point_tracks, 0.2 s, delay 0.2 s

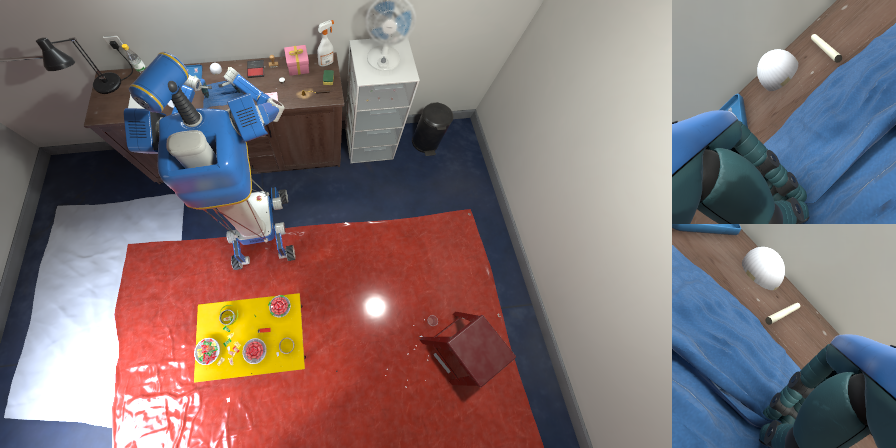R -622 -859 1875, -1 34 94, -21 -92 33, 0, tips 15 33 123, 21 46 124, 5 44 124. L -816 -821 1861, -1 35 94, 21 92 -34, 0, tips 15 -32 123, 20 -43 123, 5 -41 122. Base. Camera 1821, 0 -35 -94
0: (231.3, 72.8, 1.762)
1: (237.6, 89.5, 1.871)
2: (237.3, 87.1, 1.878)
3: (0.015, 0.033, 0.123)
4: (0.021, 0.046, 0.124)
5: (0.005, 0.044, 0.124)
10: (197.9, 77.9, 1.748)
11: (206.1, 94.4, 1.857)
12: (206.0, 92.0, 1.864)
13: (0.015, -0.032, 0.123)
14: (0.020, -0.043, 0.123)
15: (0.005, -0.041, 0.122)
base: (0.000, 0.000, 0.000)

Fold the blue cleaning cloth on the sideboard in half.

0: (231.3, 72.4, 1.760)
1: (237.6, 89.2, 1.869)
2: (237.3, 86.8, 1.876)
3: (0.019, 0.065, 0.108)
4: (0.018, 0.024, 0.111)
5: (0.005, 0.035, 0.118)
10: (197.7, 77.5, 1.745)
11: (205.9, 94.1, 1.854)
12: (205.7, 91.6, 1.861)
13: (0.020, -0.064, 0.109)
14: (0.017, -0.024, 0.111)
15: (0.005, -0.035, 0.118)
